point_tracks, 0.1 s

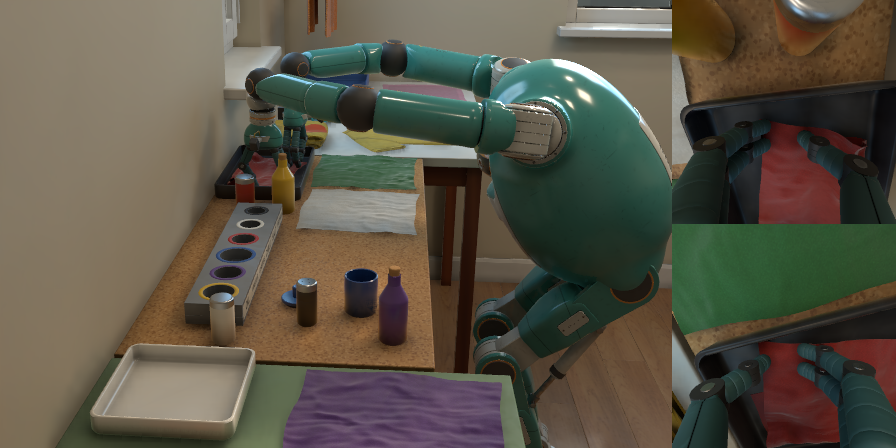R -99 -165 2136, 0 93 37, -28 36 -89, 28, tips 0 -23 145, 12 22 147, -12 22 147. L -166 -93 1955, 0 93 37, -97 -9 23, 28, tips 0 23 146, 12 -22 147, -12 -22 146. Base. Camera 663, 0 -93 -37
0: (294.9, 111.9, 2.091)
1: (299.0, 155.3, 2.157)
2: (292.8, 160.9, 2.114)
3: (0.000, -0.023, 0.145)
4: (0.012, 0.022, 0.147)
5: (-0.012, 0.022, 0.147)
10: (262.1, 132.8, 1.910)
11: (253.8, 181.9, 1.960)
12: (273.4, 183.7, 1.949)
13: (0.000, 0.023, 0.146)
14: (0.012, -0.022, 0.147)
15: (-0.012, -0.022, 0.146)
base: (0.000, 0.000, 0.000)

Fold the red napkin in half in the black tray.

0: (294.9, 113.1, 2.092)
1: (299.0, 156.4, 2.158)
2: (292.8, 162.0, 2.115)
3: (0.000, -0.023, 0.146)
4: (0.012, 0.023, 0.147)
5: (-0.012, 0.022, 0.146)
10: (262.2, 134.1, 1.911)
11: (253.8, 183.1, 1.961)
12: (273.5, 184.9, 1.950)
15: (-0.012, -0.022, 0.147)
